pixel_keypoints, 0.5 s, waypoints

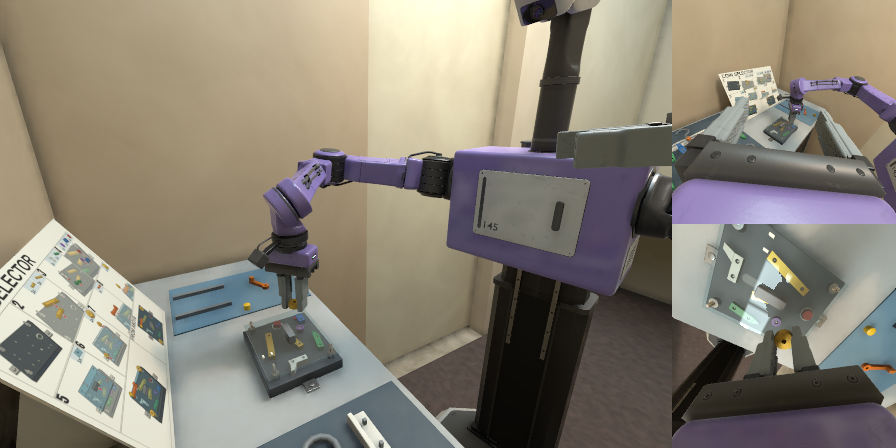R -85 160 648, 2 95 31, -94 -9 33, 24. L 232 -73 301, -89 -3 46, 45 -25 86, 94. Base. Camera 429, -2 -95 -31

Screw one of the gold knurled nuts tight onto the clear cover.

R488562367497651386486653362 L895365498
